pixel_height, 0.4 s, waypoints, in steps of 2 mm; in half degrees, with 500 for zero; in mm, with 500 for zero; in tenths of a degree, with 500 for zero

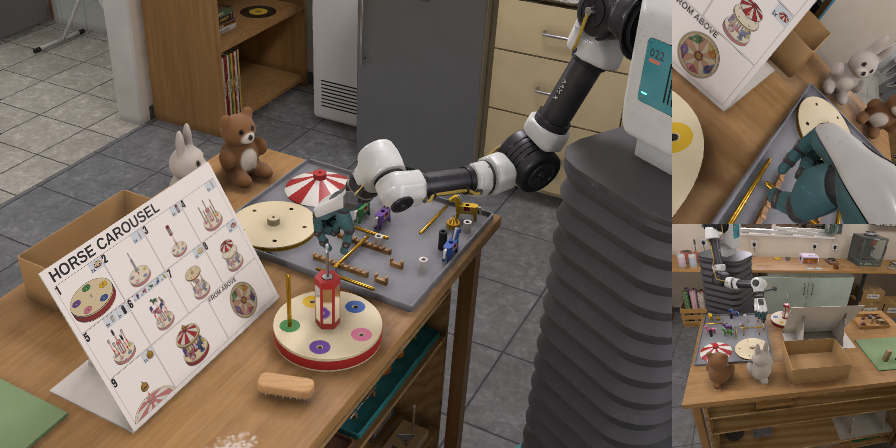R -2 986 1466, 9 100 -2, -90 9 42, 8, tips 15 30 125, 15 63 125, 7 44 74, -10 40 66, -21 39 60. Base. Camera 1860, 0 54 84, 100 0 0

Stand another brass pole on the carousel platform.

R350235429547511485499t500500500i500500500m500500500r500500500l500500500 B500500500
